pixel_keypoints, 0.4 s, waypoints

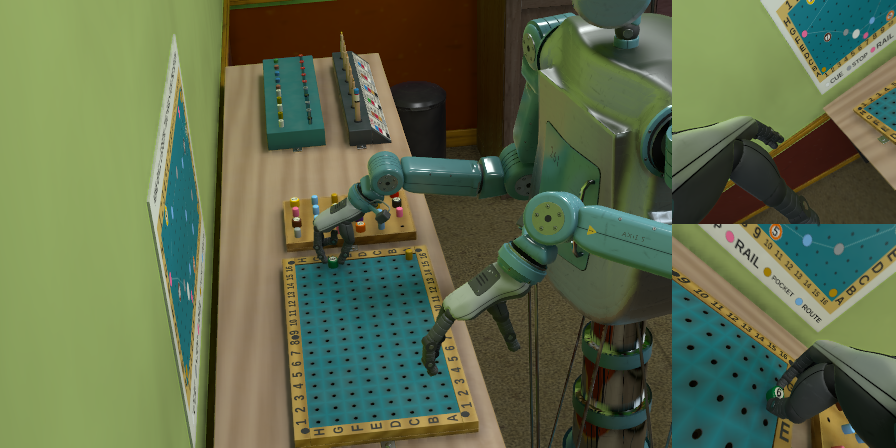R -7 70 2142, 0 86 51, -100 -5 8, 9, tips 15 30 125, 16 62 126, 7 44 64. L 182 172 1384, 6 86 51, 97 -18 18, 96, tips 15 12 123, 21 -106 124, 4 -106 125. Base. Camera 1189, -6 -86 -51

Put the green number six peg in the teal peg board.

R495470498503545498487544499t500496500i500503500m500500500 L634578500 B500500500
